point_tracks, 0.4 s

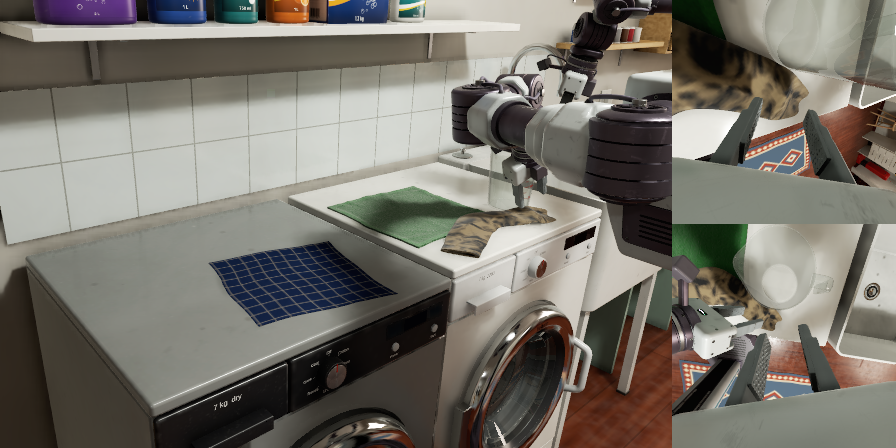R 518 -227 1392, -19 84 50, 42 -40 82, 37. L 461 -62 1393, 28 67 69, 85 -51 15, 54. Camera 1345, 3 -93 -36
0: (574.5, 77.8, 1.331)
1: (553.0, 130.2, 1.369)
2: (555.8, 123.9, 1.415)
10: (526.9, 158.9, 1.311)
11: (542.4, 188.7, 1.399)
12: (517.4, 204.6, 1.388)

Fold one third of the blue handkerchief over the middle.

0: (574.2, 77.8, 1.331)
1: (552.7, 130.2, 1.368)
2: (555.6, 123.8, 1.415)
10: (508.9, 140.7, 1.260)
11: (527.0, 180.0, 1.334)
12: (499.5, 190.2, 1.332)
